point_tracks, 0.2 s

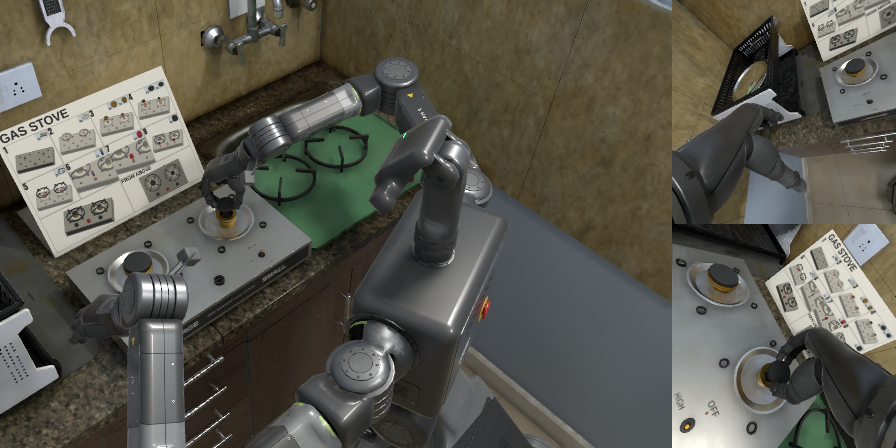R -249 -49 1512, -6 69 73, -98 -18 9, 33, tips 15 19 124, 24 66 125, 6 68 125, -10 42 56, -22 41 51. L -337 186 1077, -6 69 73, 89 36 -27, 96, tips 15 12 123, 21 -106 124, 4 -106 125, -13 -107 122, -28 -104 102. Base. Camera 2039, 6 -69 -72
0: (219.3, 160.3, 1.425)
1: (234.3, 203.1, 1.510)
2: (211.2, 198.8, 1.515)
3: (0.015, 0.019, 0.124)
4: (0.024, 0.066, 0.125)
5: (0.006, 0.068, 0.125)
6: (-0.010, 0.042, 0.056)
7: (-0.022, 0.041, 0.051)
10: (108.4, 294.1, 0.990)
11: (152.4, 355.5, 1.062)
12: (93.2, 325.6, 1.093)
13: (0.015, 0.012, 0.123)
14: (0.021, -0.106, 0.124)
15: (0.004, -0.106, 0.125)
16: (-0.013, -0.107, 0.122)
17: (-0.028, -0.104, 0.102)
base: (0.000, 0.000, 0.000)

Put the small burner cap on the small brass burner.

0: (219.2, 163.2, 1.431)
1: (230.7, 205.1, 1.516)
2: (214.1, 201.9, 1.519)
3: (0.016, 0.036, 0.121)
4: (0.023, 0.057, 0.123)
5: (0.006, 0.060, 0.123)
7: (-0.021, 0.041, 0.052)
10: (108.5, 294.0, 0.990)
11: (152.5, 355.5, 1.061)
12: (93.3, 325.6, 1.093)
